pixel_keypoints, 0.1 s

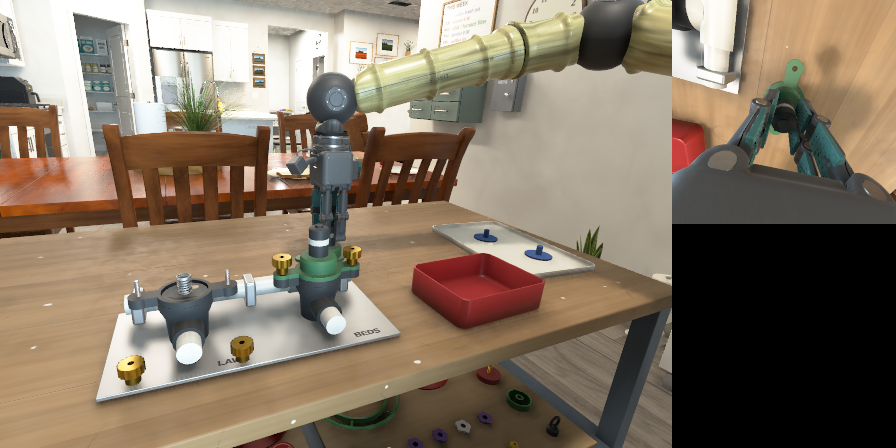R -14 10 704, -3 95 30, -37 -30 88, 25. Camera 1105, 4 -95 -31

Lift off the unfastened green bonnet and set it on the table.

R493427509495526513488516505
